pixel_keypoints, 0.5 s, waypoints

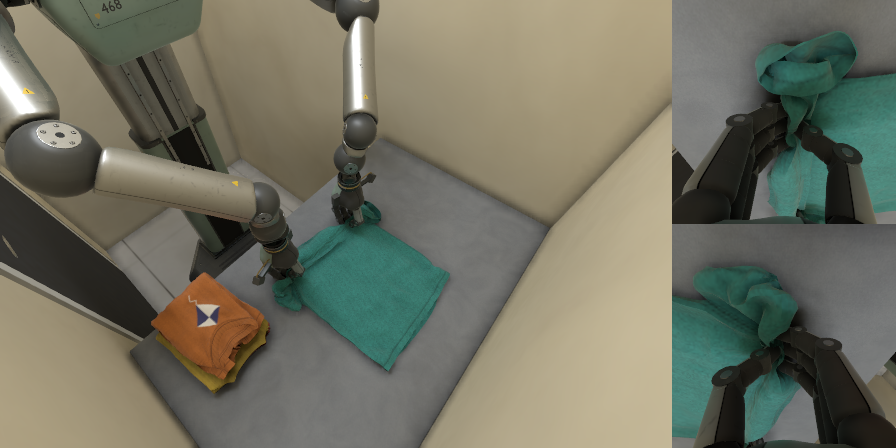R -130 127 848, 4 56 83, -92 -29 24, 0, tips 0 -13 144, 23 -2 144, 0 5 147, -23 -2 144. L 36 -14 943, 2 61 79, 60 63 -49, 2, tips 0 18 144, 23 2 144, 0 -1 147, -23 4 145. Base. Camera 785, -2 -57 -82

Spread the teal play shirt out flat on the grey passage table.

R441533488452569490447566488t500511495i500499499m500491496r500499499 L512445486513489491510484486t500490497i500500500m500508497r500502499
